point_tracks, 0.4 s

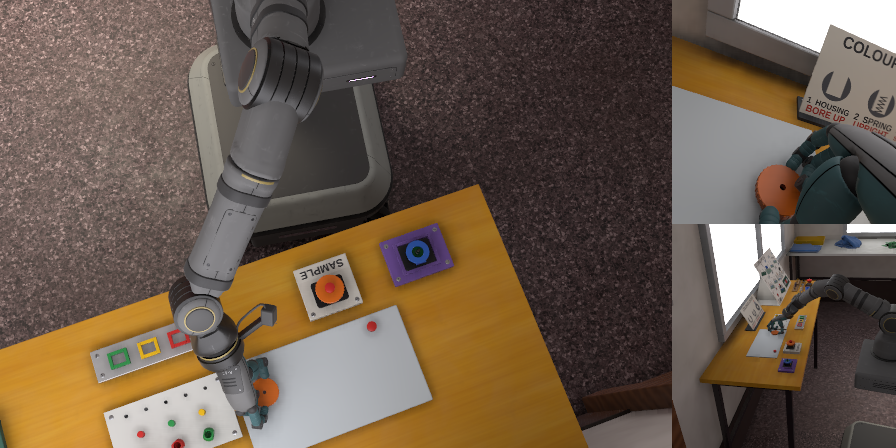R -102 249 1240, 36 22 90, 1 97 -24, 24, tips 14 14 91, 14 64 92, 5 37 62. Camera 1269, 1 -25 -97
0: (226.5, 388.3, 1.132)
1: (265.8, 376.8, 1.245)
2: (265.5, 407.2, 1.235)
3: (0.014, 0.014, 0.091)
4: (0.014, 0.064, 0.092)
5: (0.005, 0.037, 0.062)

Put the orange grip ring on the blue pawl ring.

0: (226.4, 388.1, 1.126)
1: (265.9, 377.7, 1.240)
2: (265.6, 406.1, 1.230)
3: (0.014, 0.016, 0.090)
4: (0.013, 0.062, 0.091)
5: (0.005, 0.037, 0.057)
